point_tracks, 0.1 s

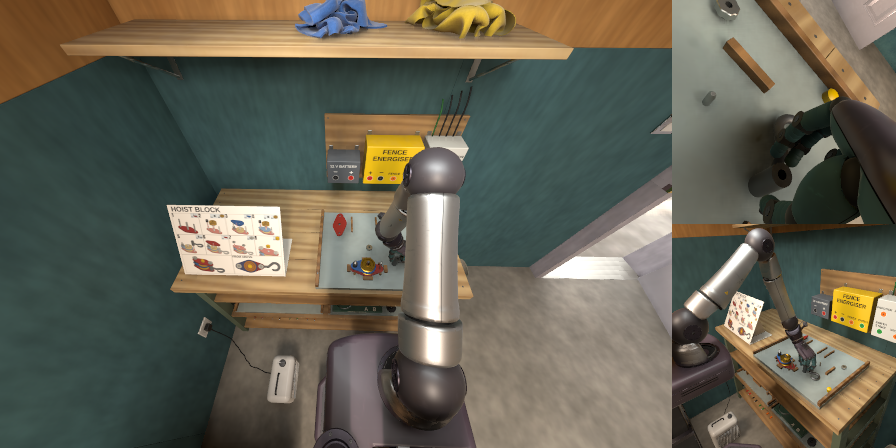R 252 143 920, -11 68 73, 98 -6 20, 33, tips 15 23 124, 24 70 126, 6 70 125, -10 40 66, -21 39 60. Base. Camera 864, 0 -63 -78
0: (406.5, 239.5, 0.833)
1: (390.5, 258.3, 0.914)
2: (402.3, 257.2, 0.925)
3: (0.015, 0.023, 0.124)
4: (0.024, 0.070, 0.126)
5: (0.006, 0.070, 0.125)
6: (-0.010, 0.040, 0.066)
7: (-0.021, 0.039, 0.060)
base: (0.000, 0.000, 0.000)

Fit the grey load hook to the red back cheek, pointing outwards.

0: (406.5, 239.5, 0.832)
1: (391.4, 258.2, 0.915)
2: (401.4, 257.2, 0.924)
3: (0.015, 0.027, 0.124)
4: (0.024, 0.064, 0.126)
5: (0.006, 0.066, 0.125)
7: (-0.022, 0.039, 0.060)
